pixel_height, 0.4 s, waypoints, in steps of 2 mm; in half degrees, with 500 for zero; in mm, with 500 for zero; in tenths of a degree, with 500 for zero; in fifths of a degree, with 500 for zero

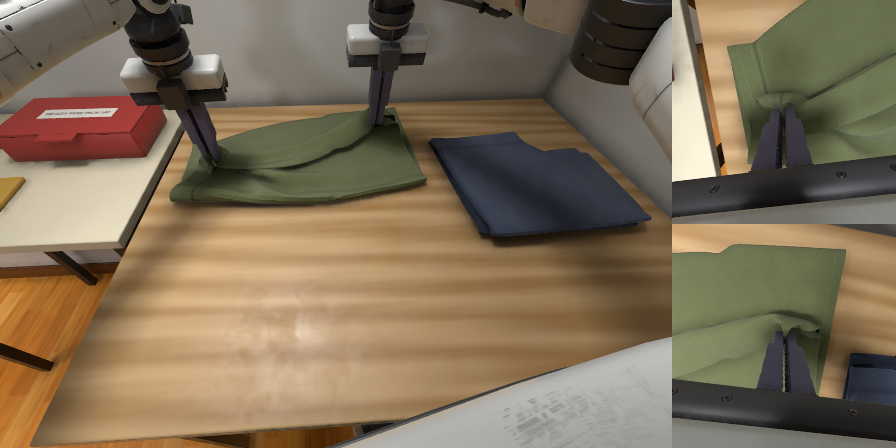R 84 318 564, 0 99 15, 100 -1 7, 4. L -234 329 452, -2 99 12, 99 0 12, 6. Base. Head -16 50. Camera 1162, 0 77 64, 100 0 0

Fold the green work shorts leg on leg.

R372118413505501500496 L213152412503499501501 B500500500
